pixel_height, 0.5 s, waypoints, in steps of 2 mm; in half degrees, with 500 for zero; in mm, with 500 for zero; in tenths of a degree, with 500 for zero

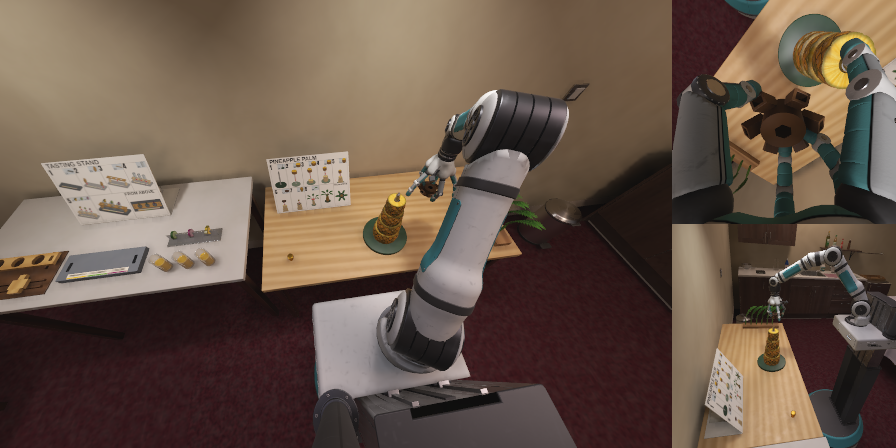R 367 655 602, -4 100 -6, 0 6 100, 56, tips 0 -51 146, 89 -29 145, 15 24 147, -15 23 147, -89 -29 144. Base. Camera 1786, 0 83 55, 100 0 0

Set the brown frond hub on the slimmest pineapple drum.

R405179580508546494485t500519496i500500501m493485493r508487493l500500500 B500500500
